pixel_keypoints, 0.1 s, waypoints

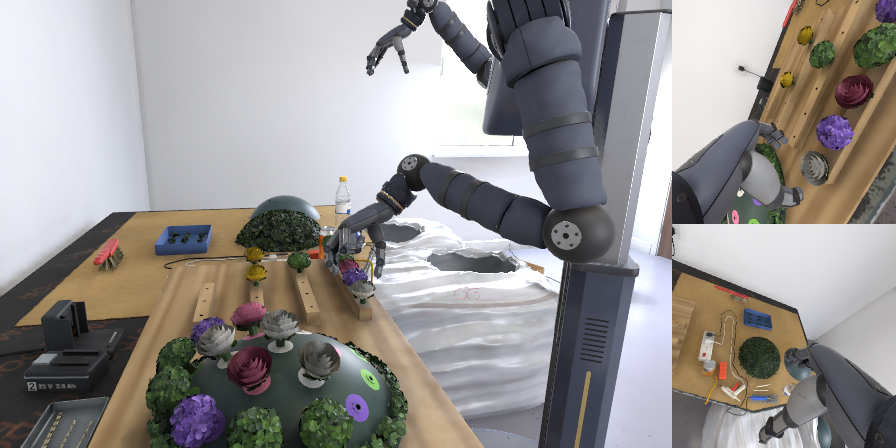R 161 -477 1366, -1 97 24, -93 -10 36, 96, tips 15 -12 123, 21 106 124, 4 106 125, -13 107 122, -28 104 102. L 40 89 864, -7 99 -12, 99 6 -14, 68, tips 15 -5 124, 24 -88 125, 6 -88 125, -10 -40 66, -21 -39 60. Base. Camera 471, 1 -97 -24

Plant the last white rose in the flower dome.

R552209500 L529483517546573518505570517t500500500i500500500m500499500r500499499l501500500
